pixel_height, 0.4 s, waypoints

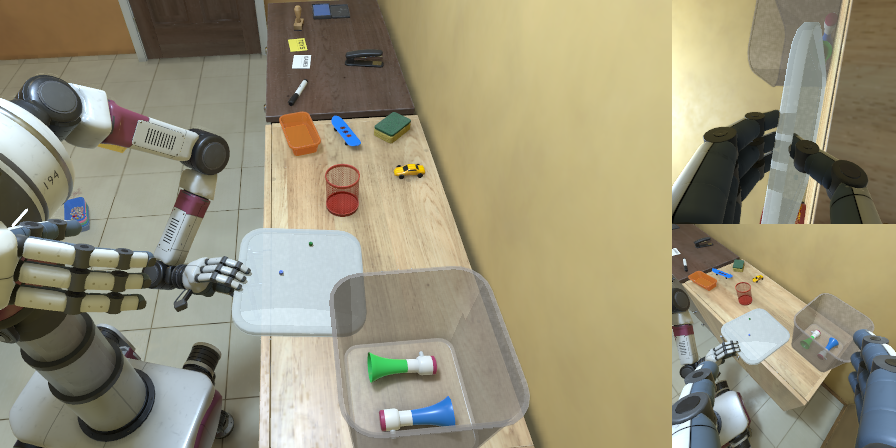R -256 388 313, 59 61 54, 76 -17 -63, 126, tips 0 -75 145, 23 74 147, 0 74 147, -23 74 147. L -220 865 615, 91 -29 -29, 28 96 -8, 0, tips 0 7 143, 23 -10 148, 0 -9 147, -23 -8 147. Camera 903, -1 74 67, 100 1 0

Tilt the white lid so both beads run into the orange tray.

R096252516 L239276050500500490501t500474485i500521490m500517491r500518491
